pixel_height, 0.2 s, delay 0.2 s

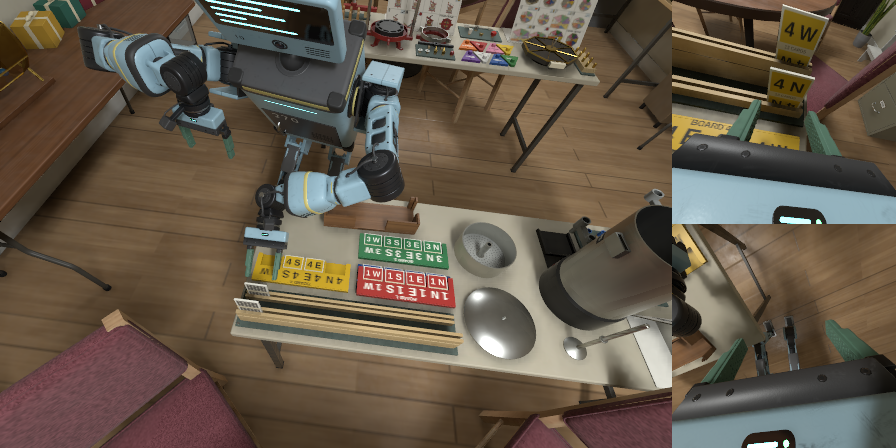R -305 590 637, 0 100 0, -95 0 30, 110. L -153 768 350, -9 50 -86, -99 0 11, 62. Base. Camera 833, 5 83 56, 100 -6 0

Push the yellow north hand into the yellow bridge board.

R210147242 L259286047500500500500
